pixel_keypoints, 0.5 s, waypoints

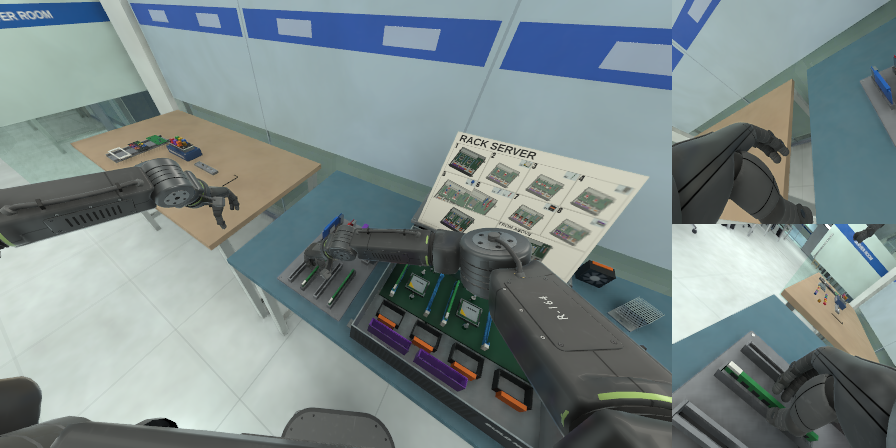R -62 136 703, 0 69 72, -82 -41 39, 14, tips 13 26 105, 20 53 106, 5 53 105, -8 33 55, -18 33 50. L -289 -23 605, 0 69 72, -8 72 -69, 58, tips 13 -4 105, 20 -75 105, 6 -74 105, -8 -34 56, -18 -33 50. Base. Camera 637, 0 -69 -72

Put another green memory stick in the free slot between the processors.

R476530508486570504474560510t500500500i500500500m500500501r500500500l500500500 L375431500386504495398471505t500500500i500500500m500500500r500500500l500500500 B500500500
